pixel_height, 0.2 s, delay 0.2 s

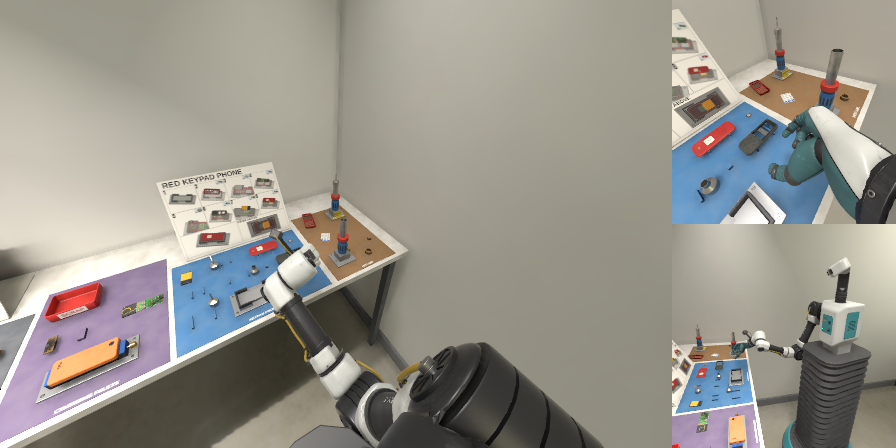R -123 548 539, -51 76 39, 61 0 79, 30, tips 15 15 124, 15 78 126, 6 43 74, -10 40 66, -21 39 59. Base. Head -43 35. Camera 638, 1 59 80, 100 -3 0

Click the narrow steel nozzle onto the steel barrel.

R273265081500446501501t499500500i500500500m500500499r500500500l500500500 B500500500
